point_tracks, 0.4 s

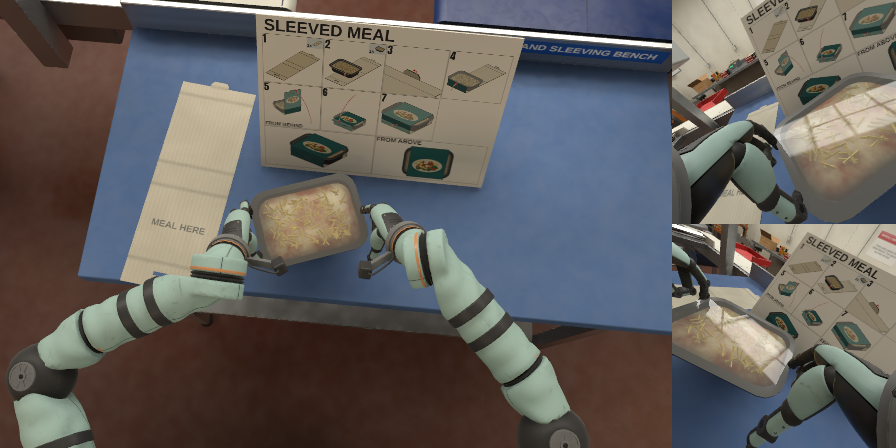R 53 19 1013, -30 35 89, -11 -94 33, 60, tips 13 -11 103, 13 88 104, 5 36 63. L -134 19 1021, 25 22 94, 25 93 -28, 38, tips 10 -5 97, 11 -75 97, 5 -37 61. Base. Camera 1963, 1 -29 -96
0: (393.5, 208.1, 0.907)
1: (368.9, 257.0, 1.000)
2: (363.0, 212.4, 1.027)
3: (0.013, -0.011, 0.103)
4: (0.013, 0.088, 0.104)
5: (0.005, 0.036, 0.063)
10: (227.3, 218.2, 0.907)
11: (260.3, 249.9, 1.012)
12: (252.9, 218.2, 1.029)
13: (0.010, -0.005, 0.097)
14: (0.011, -0.075, 0.097)
15: (0.005, -0.037, 0.061)
base: (0.000, 0.000, 0.000)

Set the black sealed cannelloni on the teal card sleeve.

0: (392.6, 208.7, 0.906)
1: (368.2, 257.4, 0.999)
2: (361.7, 213.1, 1.025)
3: (0.013, -0.010, 0.103)
4: (0.018, 0.091, 0.103)
10: (228.7, 218.1, 0.906)
11: (261.5, 249.7, 1.011)
12: (254.3, 218.5, 1.027)
13: (0.013, -0.005, 0.097)
14: (0.013, -0.073, 0.097)
base: (-0.037, 0.082, 0.064)
